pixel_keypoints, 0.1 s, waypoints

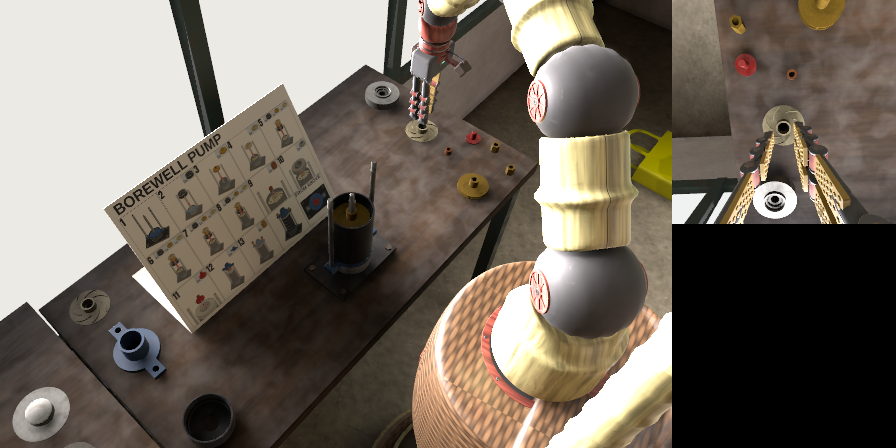R 209 -270 1419, 1 59 81, -67 60 -44, 29. Base. Camera 1060, -1 -59 -81

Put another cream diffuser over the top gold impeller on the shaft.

R591283518593332519578352515 B500500500
